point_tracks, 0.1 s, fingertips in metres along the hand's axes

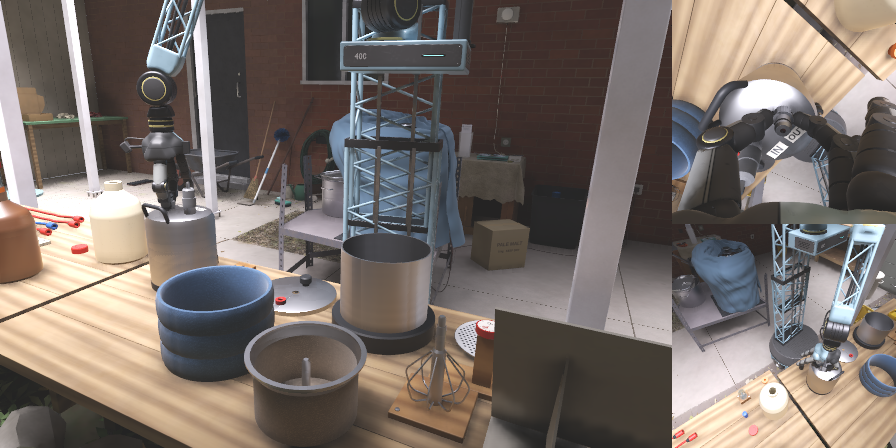R -436 -64 1170, -1 96 29, -7 -29 96, 23, tips 0 -25 175, 30 112 167, 0 21 176, -30 110 169. Camera 507, 1 -96 -29
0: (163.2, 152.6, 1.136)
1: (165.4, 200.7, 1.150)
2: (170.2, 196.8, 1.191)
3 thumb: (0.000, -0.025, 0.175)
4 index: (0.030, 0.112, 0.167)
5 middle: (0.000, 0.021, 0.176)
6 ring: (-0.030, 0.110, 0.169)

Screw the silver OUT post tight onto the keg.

0: (163.5, 152.3, 1.135)
1: (164.1, 199.5, 1.158)
2: (172.2, 197.2, 1.182)
3 thumb: (0.000, -0.014, 0.172)
4 index: (0.030, 0.108, 0.170)
5 middle: (0.000, 0.008, 0.172)
